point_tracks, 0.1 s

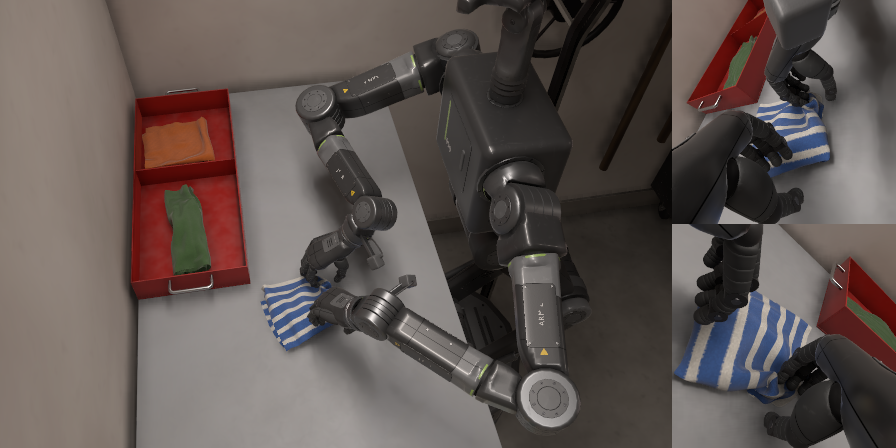R -21 125 1446, 0 61 79, -98 14 -11, 32, tips 15 23 124, 21 70 126, 4 71 125, -12 71 121, -27 73 109. L 8 201 1335, -4 58 81, 70 60 -39, 32, tips 15 -23 124, 21 -70 125, 4 -71 125, -12 -71 122, -28 -73 109. Base. Camera 1234, 0 -62 -79
0: (324.9, 247.4, 1.352)
1: (337.1, 276.9, 1.449)
2: (314.0, 280.5, 1.444)
3: (0.015, 0.023, 0.124)
4: (0.021, 0.070, 0.126)
5: (0.004, 0.071, 0.125)
6: (-0.012, 0.071, 0.121)
7: (-0.027, 0.073, 0.109)
10: (341.4, 291.6, 1.237)
11: (347.6, 328.8, 1.325)
12: (329.8, 312.2, 1.345)
13: (0.015, -0.023, 0.124)
14: (0.021, -0.070, 0.125)
15: (0.004, -0.071, 0.125)
16: (-0.012, -0.071, 0.122)
17: (-0.028, -0.073, 0.109)
base: (0.000, 0.000, 0.000)

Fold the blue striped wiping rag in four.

0: (324.4, 247.6, 1.352)
1: (335.3, 277.3, 1.450)
2: (314.9, 280.5, 1.444)
3: (0.015, 0.028, 0.124)
4: (0.021, 0.064, 0.126)
5: (0.004, 0.066, 0.125)
6: (-0.012, 0.067, 0.121)
7: (-0.027, 0.068, 0.109)
10: (341.5, 291.6, 1.237)
11: (347.7, 328.9, 1.324)
12: (329.8, 312.2, 1.345)
